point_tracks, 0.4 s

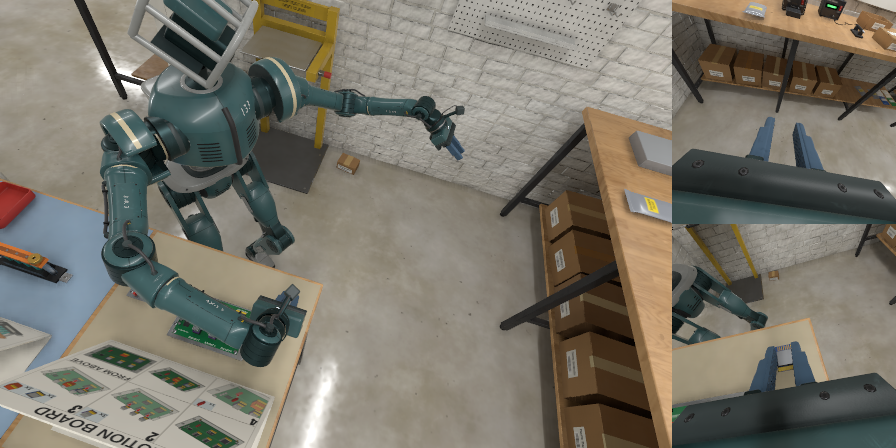R -115 183 813, 11 -19 98, 95 30 -5, 21. L 432 -248 1156, 69 62 36, -38 74 -55, 27. Base. Camera 888, 13 -54 -83
0: (274.1, 320.6, 0.695)
1: (280.7, 294.8, 0.814)
2: (296.3, 300.0, 0.811)
10: (438.5, 127.3, 1.113)
11: (457.3, 156.5, 1.143)
12: (459.6, 148.2, 1.169)
base: (0.000, 0.000, 0.000)

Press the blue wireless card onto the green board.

0: (272.0, 322.8, 0.678)
1: (283.2, 297.2, 0.796)
2: (291.0, 299.9, 0.794)
10: (438.6, 127.2, 1.112)
11: (457.3, 156.4, 1.142)
12: (459.6, 148.1, 1.168)
